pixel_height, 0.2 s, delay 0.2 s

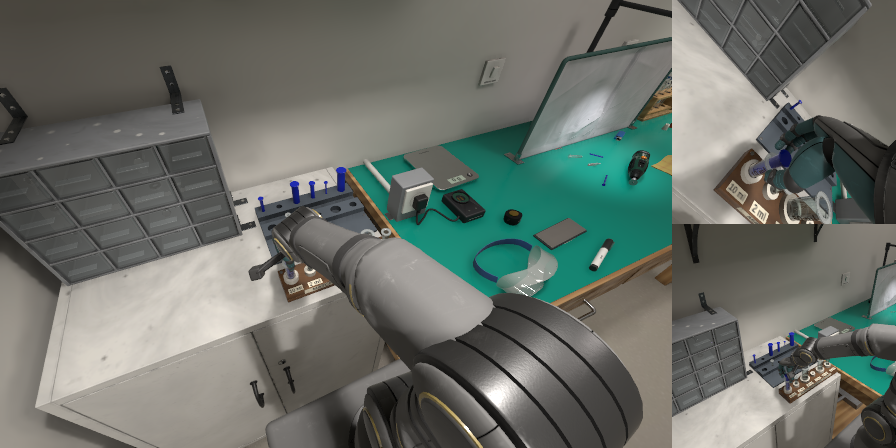R -100 511 394, 1 100 4, -40 -3 92, 28, tips 12 20 104, 21 60 105, 5 60 105. Base. Head -24 46. Camera 602, 0 72 70, 100 0 0

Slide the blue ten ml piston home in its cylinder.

R286253105500500500502t500498500i499501500m500500500
